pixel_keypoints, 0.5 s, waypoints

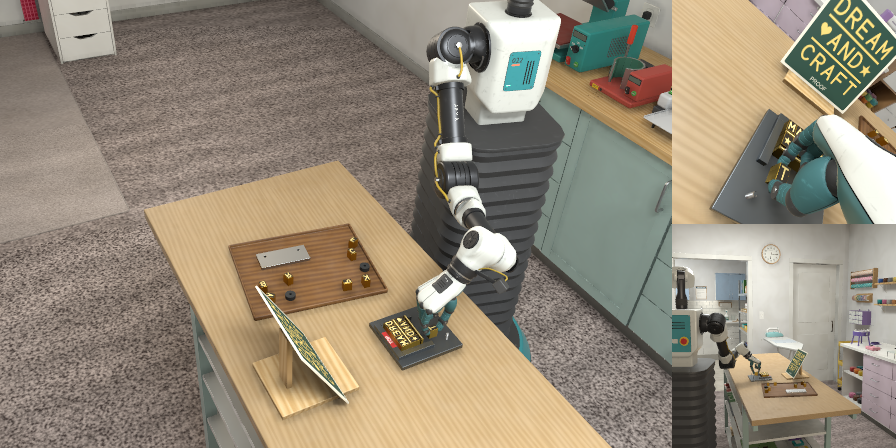R 220 236 1602, -5 79 61, -89 24 -39, 7, tips 15 32 124, 15 62 125, 7 45 63, -10 43 56, -22 42 51. Base. Camera 1204, 4 -79 -61

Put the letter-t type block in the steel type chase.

R603601497599658496593662498t503526489i505475490m500500500r500500500l501499500 B500500501
